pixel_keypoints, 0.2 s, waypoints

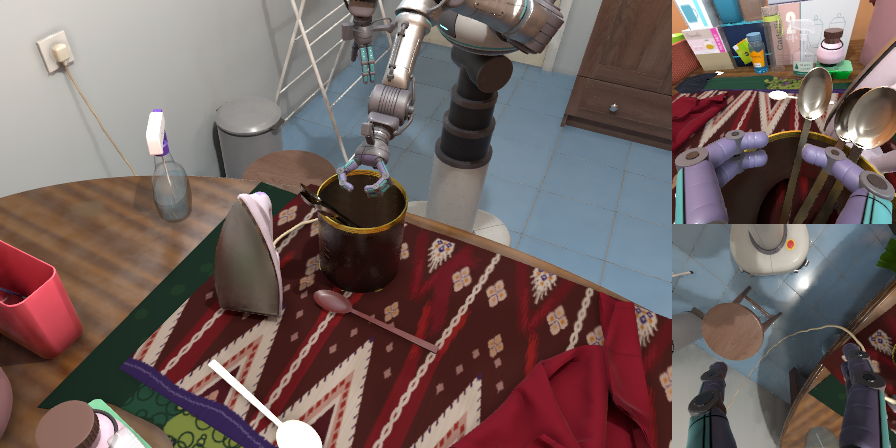R 53 -332 1136, 0 72 69, 30 66 -69, 83, tips 0 -50 96, 8 49 97, -8 49 97. L 35 -47 845, -32 89 -33, -89 -16 43, 22, tips 0 18 83, 8 -16 84, -8 -16 85. Camera 1456, 0 -72 -69

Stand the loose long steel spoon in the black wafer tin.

R526182500 L548324494509413499545421488t500512501i500488501m500488501
